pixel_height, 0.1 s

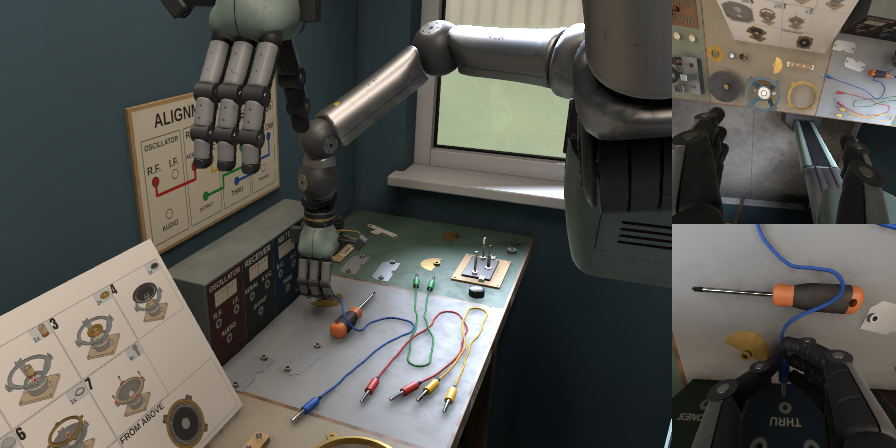R -30 569 1082, 1 100 0, -29 1 -96, 7, tips 0 -13 144, 23 6 145, 0 12 147, -23 11 146. L -64 128 556, 0 100 0, 36 0 93, 126, tips 0 76 145, 23 -74 147, 0 -74 147, -23 -74 147. Base. Camera 622, 0 37 93, 100 0 0

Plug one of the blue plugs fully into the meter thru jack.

R317289054500504501493t500517492i500494497m500488495r500491496 B500500500
